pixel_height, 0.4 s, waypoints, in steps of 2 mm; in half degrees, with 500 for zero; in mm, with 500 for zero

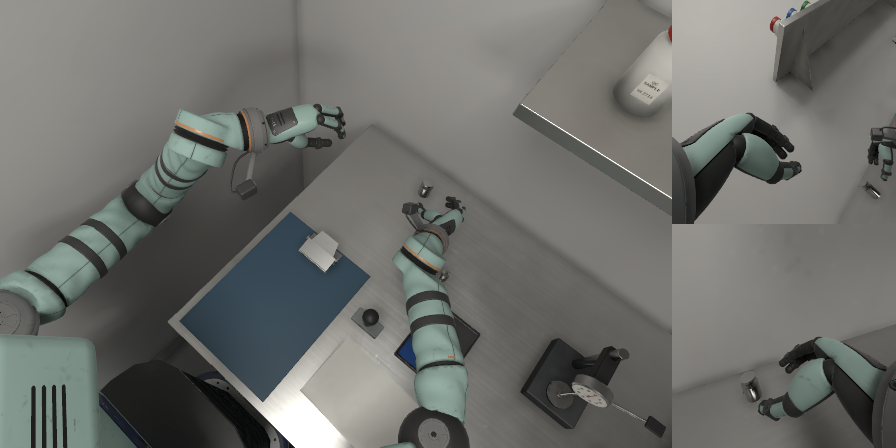R 245 796 416, -14 62 77, 98 0 18, 51, tips 13 7 105, 18 71 106, 4 71 105. L 21 563 410, 62 74 24, -69 67 -27, 14, tips 13 -26 105, 18 -52 105, 4 -52 105. Camera 1767, 4 91 42, 100 -5 0

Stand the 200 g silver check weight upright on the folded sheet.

R435197485500502500501t500500500i500500500m500500500 L331136602500500500500t500500500i500500500m500500500
